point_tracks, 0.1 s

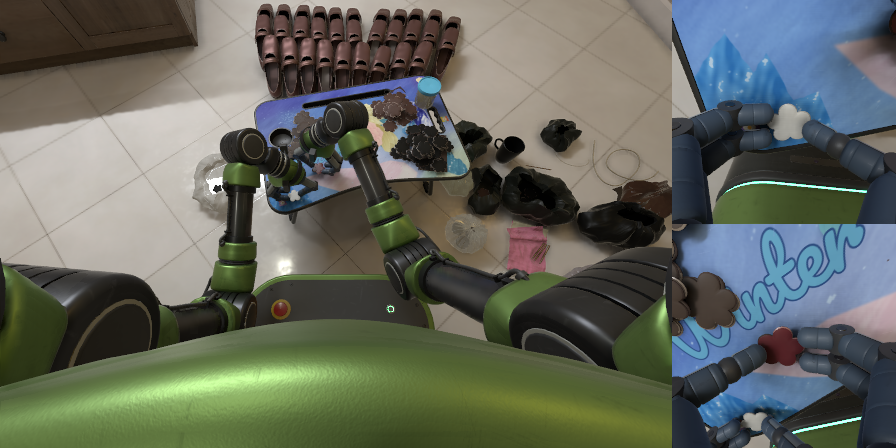R -47 -160 842, 0 36 93, 97 24 -9, 24, tips 0 -22 129, 12 19 131, -12 19 131. L -119 -79 812, 0 36 93, 100 -5 2, 22, tips 0 23 129, 12 -16 131, -12 -17 131. Camera 1000, 0 -36 -93
0: (316.1, 141.4, 0.730)
1: (311.1, 165.6, 0.844)
2: (325.9, 169.1, 0.840)
3: (0.000, -0.022, 0.129)
4: (0.012, 0.019, 0.131)
5: (-0.012, 0.019, 0.131)
10: (285.3, 171.7, 0.700)
11: (299.7, 194.1, 0.812)
12: (284.5, 194.9, 0.811)
13: (0.000, 0.023, 0.129)
14: (0.012, -0.016, 0.131)
15: (-0.012, -0.017, 0.131)

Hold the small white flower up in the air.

0: (316.0, 140.8, 0.729)
1: (313.5, 165.8, 0.842)
2: (323.3, 168.1, 0.839)
3: (0.000, -0.018, 0.127)
4: (0.012, 0.016, 0.130)
5: (-0.012, 0.016, 0.129)
10: (285.5, 171.6, 0.698)
11: (297.3, 194.2, 0.810)
12: (287.4, 194.7, 0.810)
13: (0.000, 0.020, 0.127)
14: (0.012, -0.013, 0.129)
15: (-0.012, -0.014, 0.129)
